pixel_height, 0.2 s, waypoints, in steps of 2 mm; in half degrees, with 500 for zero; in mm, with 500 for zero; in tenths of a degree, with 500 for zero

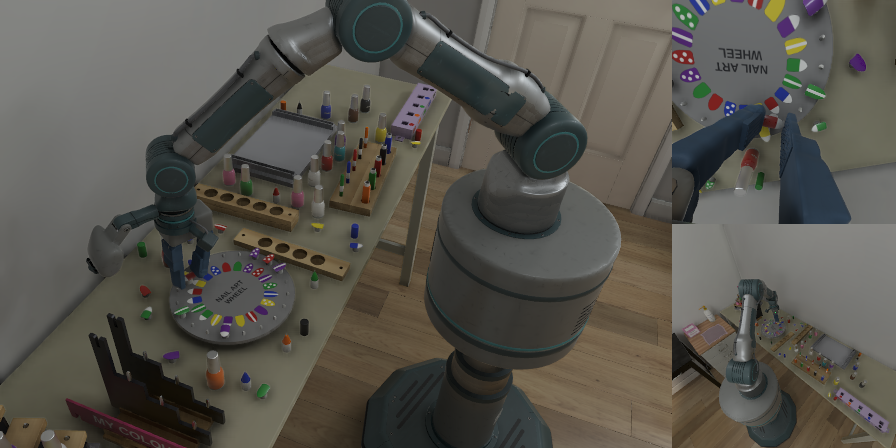R -241 802 780, -4 100 0, -75 -3 -66, 25. Base. Camera 1672, 3 64 76, 100 -5 0

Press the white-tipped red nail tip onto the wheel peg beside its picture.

R173276435498543502476
